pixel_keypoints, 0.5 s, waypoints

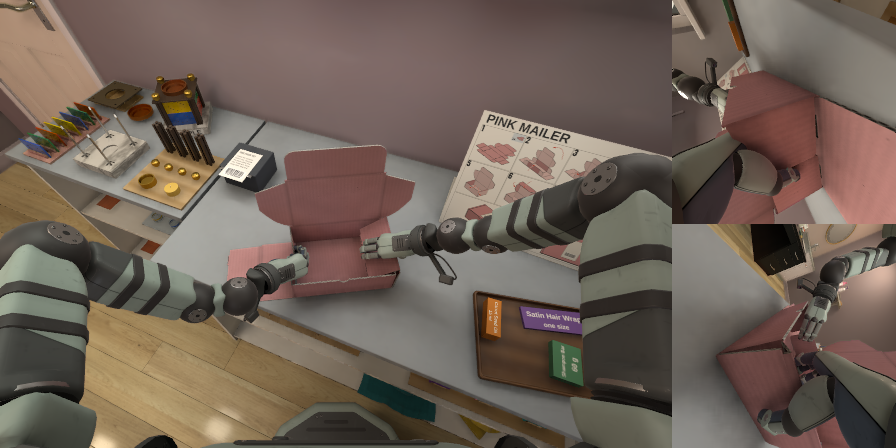R 115 73 765, -12 21 97, -99 2 -13, 61, tips 13 13 104, 18 88 103, 4 85 104, -10 79 102. L -100 80 763, -9 -33 94, -99 9 -6, 0, tips 13 -34 104, 18 -43 106, 3 -44 105, -10 -43 103. Base. Head 0 54. Camera 710, 0 -58 -81

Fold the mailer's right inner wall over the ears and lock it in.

R564541508561543507536544510t500503500i500482503m500488501r500498500 L456585503454549502462548502t504469482i498521489m500508495r501505498 B500500500
